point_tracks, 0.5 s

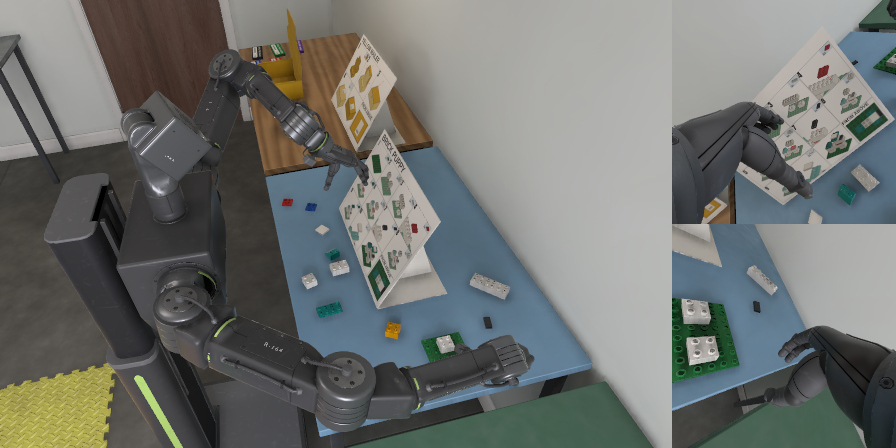R 351 310 1046, 5 75 66, 62 -54 56, 46, tips 12 10 104, 20 68 105, 6 68 106, -8 34 55, -18 33 50. L 25 -100 1249, 5 75 66, -98 16 -9, 81, tips 13 10 103, 18 -89 104, 3 -90 105, -11 -90 102, -24 -88 86. Base. Camera 1020, -6 -75 -66
0: (512.1, 336.3, 0.966)
1: (494.8, 381.5, 1.027)
2: (508.5, 359.3, 1.064)
3: (0.012, 0.010, 0.104)
4: (0.020, 0.068, 0.105)
5: (0.006, 0.068, 0.106)
6: (-0.008, 0.034, 0.055)
7: (-0.018, 0.033, 0.050)
10: (342.8, 142.4, 1.169)
11: (325.2, 186.3, 1.244)
12: (364.5, 180.3, 1.253)
13: (0.013, 0.010, 0.103)
14: (0.018, -0.089, 0.104)
15: (0.003, -0.090, 0.105)
16: (-0.011, -0.090, 0.102)
17: (-0.024, -0.088, 0.086)
base: (0.000, 0.000, 0.000)

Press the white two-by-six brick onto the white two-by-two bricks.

0: (512.3, 336.9, 0.966)
1: (494.9, 382.1, 1.027)
2: (508.6, 359.8, 1.064)
6: (-0.008, 0.033, 0.055)
7: (-0.018, 0.033, 0.049)
10: (342.8, 142.7, 1.168)
11: (325.3, 186.5, 1.243)
12: (364.6, 180.6, 1.252)
base: (0.016, 0.042, 0.013)
